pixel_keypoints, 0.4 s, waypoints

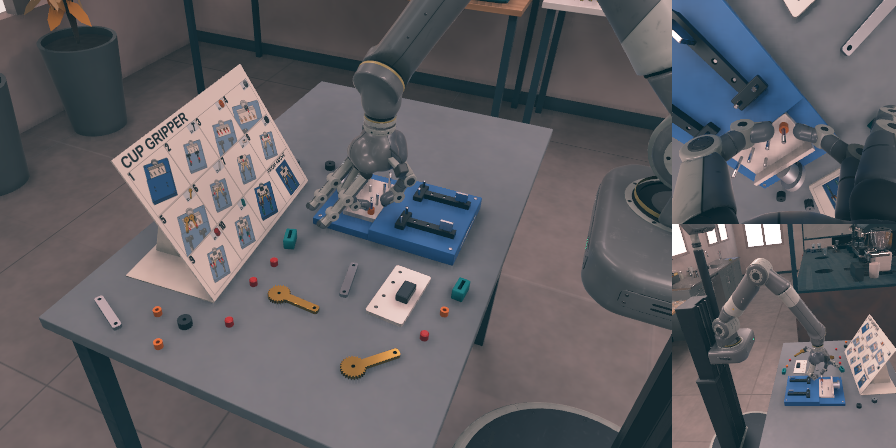R 79 -38 1173, -1 79 61, -94 21 -28, 22, tips 0 -24 158, 30 122 160, 0 22 160, -30 123 158. Base. Camera 750, 0 -79 -61

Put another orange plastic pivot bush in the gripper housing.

R561416436563489444550501436t500500500i500504497m500499500r500502498
